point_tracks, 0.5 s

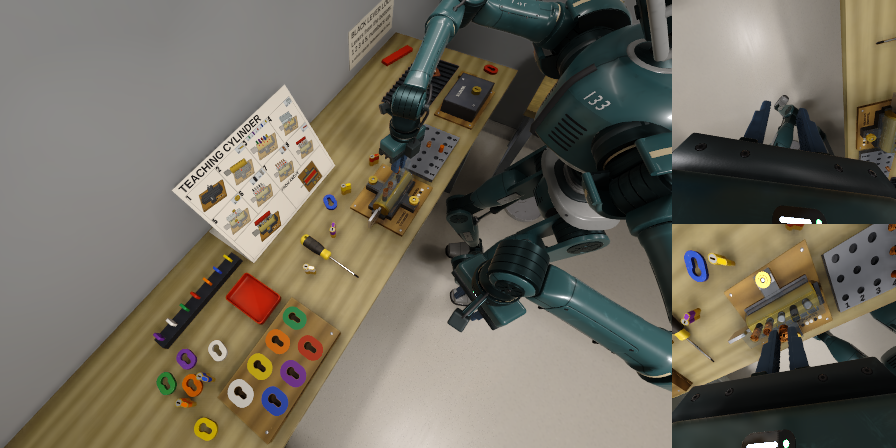R 168 -158 818, 8 46 89, 76 -60 25, 12. L 256 155 586, 7 47 88, -44 -78 45, 36. Base. Camera 823, -7 -46 -88
0: (402.5, 132.3, 0.712)
1: (392.8, 167.8, 0.814)
2: (401.3, 161.2, 0.822)
10: (491.0, 285.6, 0.480)
11: (458.2, 290.6, 0.599)
12: (476.7, 316.6, 0.574)
base: (0.000, 0.000, 0.000)

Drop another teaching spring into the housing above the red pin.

0: (401.2, 136.2, 0.719)
1: (393.1, 169.8, 0.822)
2: (398.4, 165.6, 0.828)
10: (491.1, 285.2, 0.481)
11: (458.3, 290.2, 0.599)
12: (476.8, 316.3, 0.574)
